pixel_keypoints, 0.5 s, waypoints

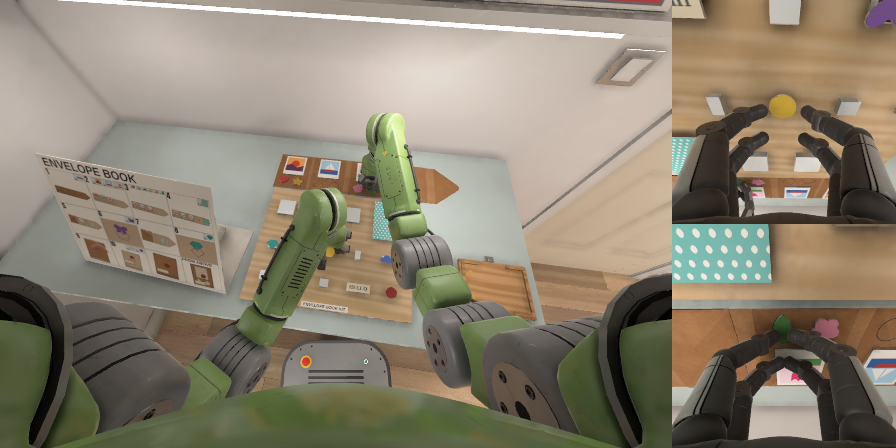R 122 -134 846, 3 32 95, -99 -10 6, 6, tips 18 -11 146, 18 12 146, -18 6 146, -18 -6 146. L -19 53 718, 2 31 95, -99 -12 6, 36, tips 18 26 146, 18 -26 146, -18 -26 146, -18 26 146. Base. Head 0 60. Camera 688, 0 -50 -87

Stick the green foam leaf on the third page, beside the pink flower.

R543400456548433461528430463t500483501i500516501m500522501r500478501 L490509502486525501500528502t500490500i500507500m500509500r500491500 B500500500 E500500
